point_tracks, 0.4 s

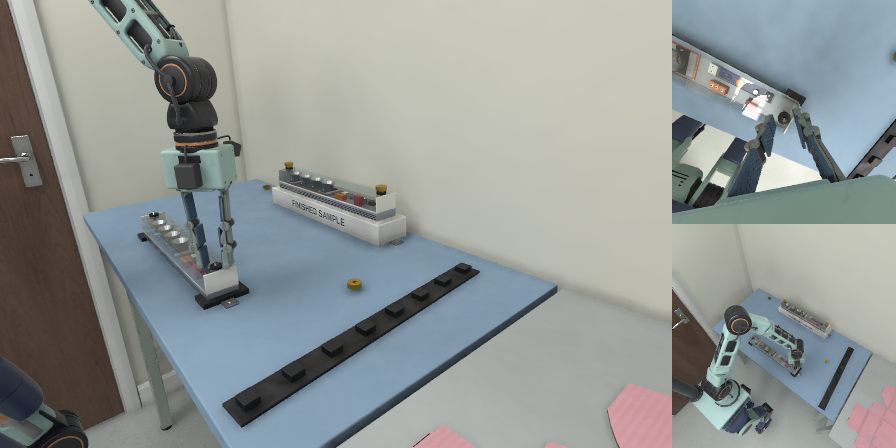R -207 52 691, 4 94 34, 99 1 -16, 32. Base. Camera 355, -4 -94 -34
0: (202.7, 185.1, 0.651)
1: (199.1, 253.3, 0.696)
2: (228.0, 254.1, 0.687)
base: (0.000, 0.000, 0.000)

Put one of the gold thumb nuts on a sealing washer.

0: (225.1, 166.3, 0.640)
1: (217.7, 236.5, 0.687)
2: (251.9, 237.3, 0.677)
